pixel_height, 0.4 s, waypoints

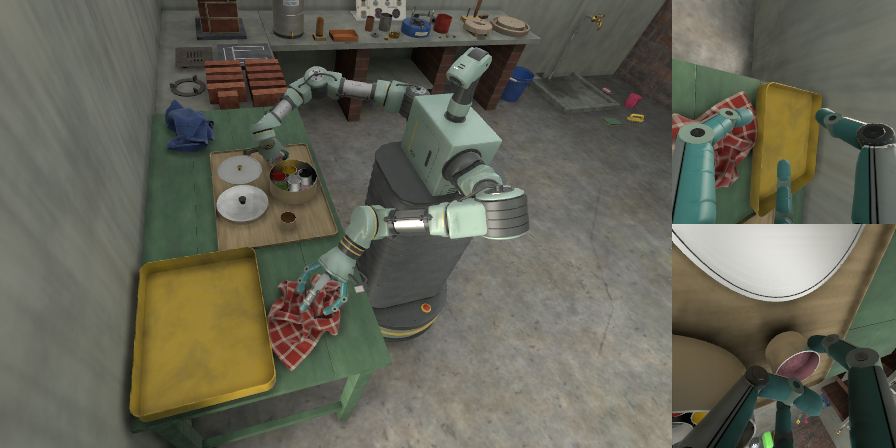R -165 989 1180, 10 90 43, 21 -44 87, 56, tips 0 29 102, 35 19 147, -35 19 146. L 15 783 422, -52 69 -51, -31 -70 -64, 80, tips 0 48 147, 42 -24 147, -42 -24 147. Base. Camera 1038, 7 76 65, 100 -9 0

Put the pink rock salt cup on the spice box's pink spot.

R275148120500546500485t500500500i494499499m505499499 L310299256500500500501t500500500i500500500m500500500 B500500500
